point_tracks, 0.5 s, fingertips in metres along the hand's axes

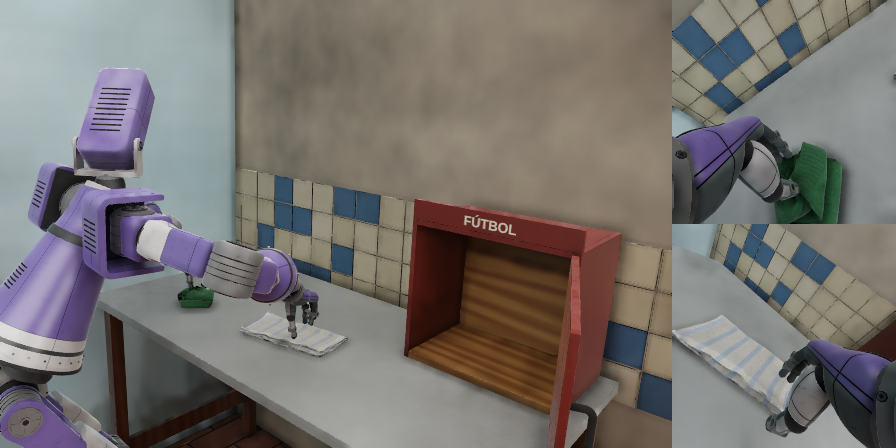R -91 267 1473, 3 93 36, 46 -33 83, 57, tips 15 11 125, 24 82 126, 6 82 125, -10 40 66. L -448 195 1830, -6 98 21, -63 13 -77, 36, tips 15 -23 125, 26 -72 127, 6 -75 128, -10 -40 62. Base. Camera 695, 3 -97 -23
0: (297.8, 284.2, 1.430)
1: (292.6, 332.6, 1.441)
2: (307.5, 318.6, 1.505)
3 thumb: (0.015, 0.011, 0.125)
4 index: (0.024, 0.082, 0.126)
5 middle: (0.006, 0.082, 0.125)
6 ring: (-0.010, 0.040, 0.066)
10: (196.9, 247.4, 1.805)
11: (189.6, 285.1, 1.809)
12: (203.7, 281.5, 1.852)
13 thumb: (0.015, -0.023, 0.125)
14 index: (0.026, -0.072, 0.127)
15 middle: (0.006, -0.075, 0.128)
16 ring: (-0.010, -0.040, 0.062)
base: (0.000, 0.000, 0.000)

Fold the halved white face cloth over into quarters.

0: (297.8, 284.2, 1.431)
1: (292.6, 332.6, 1.441)
2: (307.5, 318.6, 1.505)
3 thumb: (0.015, 0.011, 0.124)
4 index: (0.024, 0.082, 0.125)
5 middle: (0.006, 0.083, 0.125)
6 ring: (-0.010, 0.040, 0.065)
10: (196.8, 238.3, 1.798)
11: (186.2, 277.0, 1.792)
12: (206.7, 272.0, 1.855)
13 thumb: (0.015, -0.008, 0.125)
14 index: (0.024, -0.085, 0.125)
15 middle: (0.006, -0.085, 0.126)
16 ring: (-0.010, -0.040, 0.065)
